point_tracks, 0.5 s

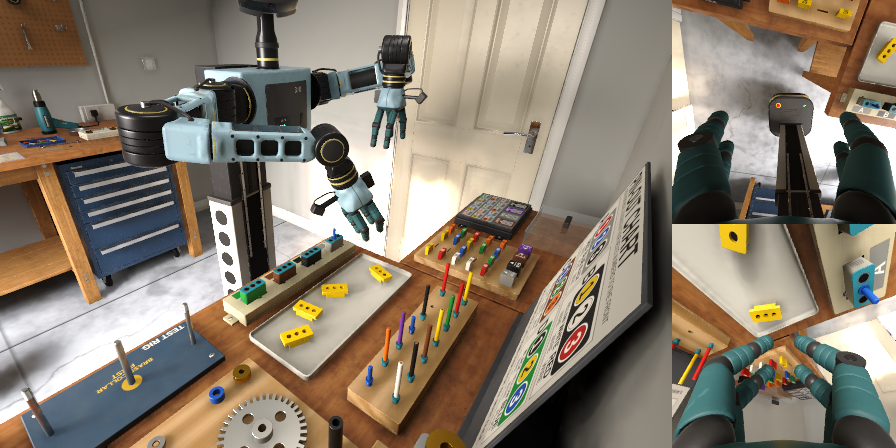R 72 8 772, 40 71 58, -39 -44 81, 20, tips 18 -18 131, 19 18 131, -19 19 131, -19 -19 131. L 148 -240 960, -2 89 46, -48 39 -78, 112, tips 19 66 131, 19 -66 131, -19 -66 131, -19 66 131. Base. Camera 482, 2 -89 -46
0: (347.1, 185.3, 0.702)
1: (371.4, 230.8, 0.755)
2: (363.0, 222.7, 0.788)
3: (0.018, -0.018, 0.131)
4: (0.019, 0.018, 0.131)
5: (-0.019, 0.019, 0.131)
6: (-0.019, -0.019, 0.131)
10: (391.8, 91.7, 0.905)
11: (378.9, 142.2, 0.908)
12: (395.9, 132.9, 1.011)
13: (0.019, 0.066, 0.131)
14: (0.019, -0.066, 0.131)
15: (-0.019, -0.066, 0.131)
16: (-0.019, 0.066, 0.131)
base: (0.000, 0.000, 0.000)

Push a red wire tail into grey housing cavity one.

0: (416.6, 183.7, 0.646)
1: (442.4, 242.3, 0.650)
2: (446.0, 233.1, 0.683)
3: (0.019, -0.018, 0.131)
6: (-0.019, -0.018, 0.131)
10: (391.9, 91.8, 0.905)
11: (378.9, 142.3, 0.908)
12: (395.9, 133.0, 1.011)
